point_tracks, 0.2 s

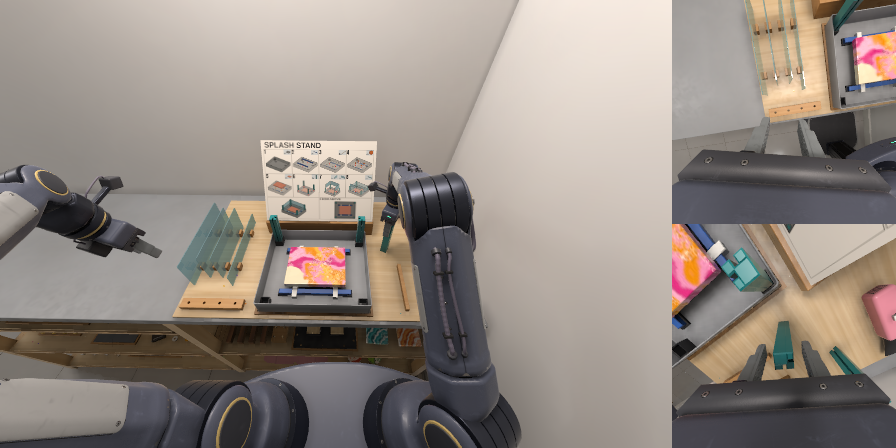R 189 14 794, 0 68 73, 51 -63 59, 50. L -447 62 528, 6 47 88, 97 19 -17, 40. Base. Head 0 47. Camera 730, 0 -68 -73
0: (395.0, 201.6, 0.707)
1: (384.6, 233.5, 0.774)
2: (391.9, 220.9, 0.815)
10: (93.9, 225.5, 0.423)
11: (155.7, 251.8, 0.523)
12: (135.0, 246.5, 0.533)
base: (0.000, 0.000, 0.000)
head: (-0.001, 0.820)

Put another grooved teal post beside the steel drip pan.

0: (394.0, 204.1, 0.715)
1: (386.0, 231.7, 0.794)
2: (389.1, 226.4, 0.811)
10: (93.8, 225.5, 0.423)
11: (155.7, 251.9, 0.523)
12: (134.9, 246.5, 0.533)
